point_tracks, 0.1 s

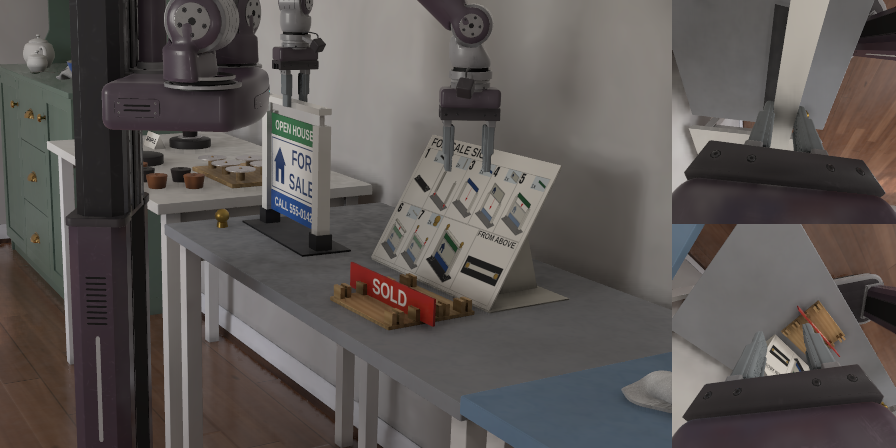R 215 -99 1739, -1 97 23, -100 -2 2, 51. L -93 -280 2425, -1 97 22, -90 9 -44, 29. Base. Camera 602, 2 -97 -23
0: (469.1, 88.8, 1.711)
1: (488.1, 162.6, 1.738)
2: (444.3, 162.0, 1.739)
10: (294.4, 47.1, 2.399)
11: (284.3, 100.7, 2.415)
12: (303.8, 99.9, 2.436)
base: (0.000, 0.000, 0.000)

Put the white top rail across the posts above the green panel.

0: (469.0, 88.7, 1.712)
1: (488.0, 162.5, 1.738)
2: (444.3, 161.9, 1.740)
10: (294.5, 53.8, 2.402)
11: (286.3, 107.1, 2.421)
12: (301.9, 106.4, 2.438)
